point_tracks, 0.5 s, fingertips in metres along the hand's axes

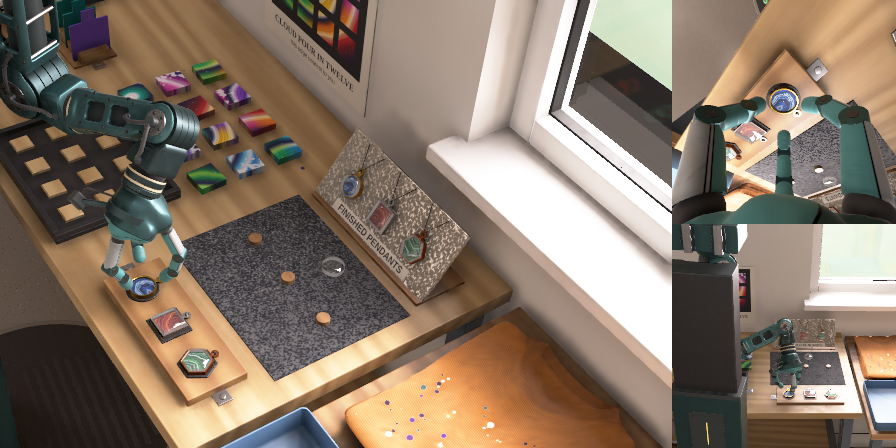R -290 68 1692, -5 74 68, 66 -49 57, 48, tips 0 -33 152, 28 16 153, -28 16 153. Base. Camera 1300, 7 -72 -69
0: (136.9, 209.1, 1.611)
1: (125.4, 279.9, 1.672)
2: (159.7, 256.8, 1.711)
3 thumb: (0.000, -0.033, 0.152)
4 index: (0.028, 0.016, 0.153)
5 middle: (-0.028, 0.016, 0.153)
base: (0.000, 0.000, 0.000)

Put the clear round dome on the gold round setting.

0: (191.8, 187.8, 1.641)
1: (200.8, 266.5, 1.684)
2: (224.6, 238.7, 1.732)
4 index: (0.029, 0.017, 0.153)
5 middle: (-0.029, 0.017, 0.153)
